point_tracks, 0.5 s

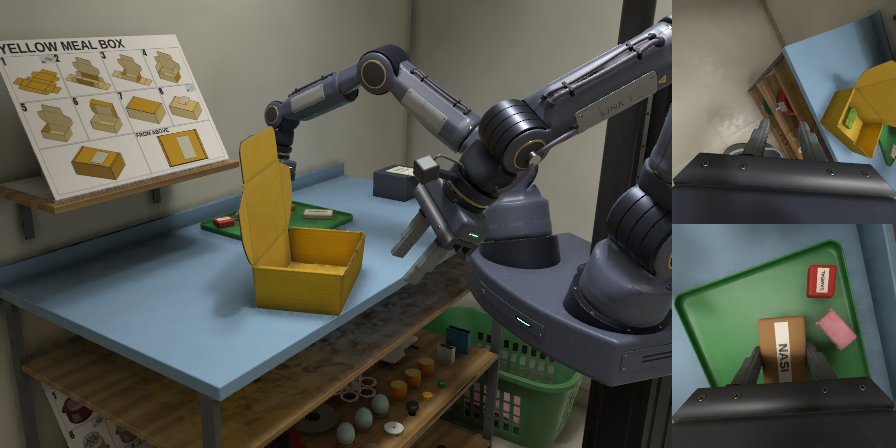R -166 -47 1659, -16 97 17, -65 -24 72, 58. L 98 51 907, -53 71 47, -28 -67 69, 40. Base. Camera 1346, 1 -95 -31
0: (275.5, 156.7, 1.639)
1: (277.6, 207.7, 1.631)
2: (259.5, 201.0, 1.687)
10: (460.8, 196.8, 0.851)
11: (399.1, 245.5, 0.928)
12: (414.6, 276.6, 0.887)
base: (0.000, 0.000, 0.000)

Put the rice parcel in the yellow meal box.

0: (275.2, 149.5, 1.633)
1: (276.9, 200.5, 1.627)
2: (259.6, 194.3, 1.681)
10: (460.8, 197.0, 0.851)
11: (399.1, 245.6, 0.928)
12: (414.6, 276.7, 0.887)
